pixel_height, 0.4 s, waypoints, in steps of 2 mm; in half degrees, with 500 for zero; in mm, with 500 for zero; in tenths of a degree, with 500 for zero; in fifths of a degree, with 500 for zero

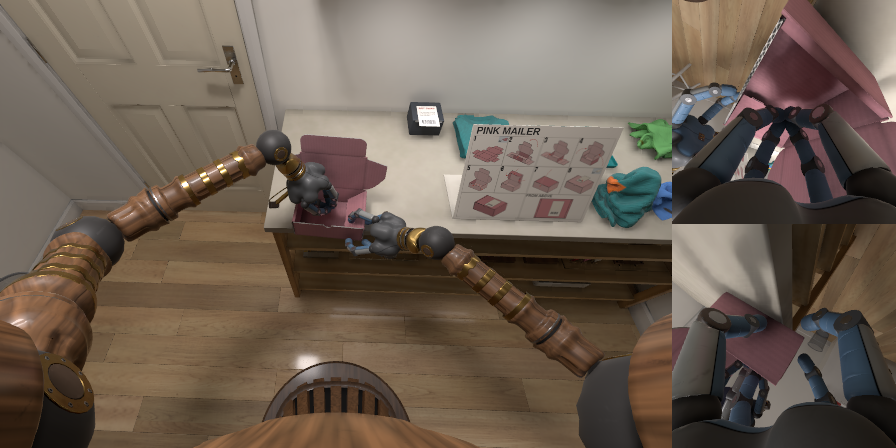R 74 833 489, -59 64 49, -64 0 -77, 73, tips 0 -46 178, 46 0 179, 0 46 179, -45 -1 178. L -27 780 552, 43 90 4, -88 40 26, 4, tips 0 12 179, 9 -1 179, -3 -11 180, -12 1 180. Base. Head 0 58. Camera 1677, 0 85 53, 100 0 0

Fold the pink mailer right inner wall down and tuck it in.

R359231422500500500489t500504499i492500498m500493498r507501498 L328202453474457477496t500500500i501502500m501501499r502499499 B500500500
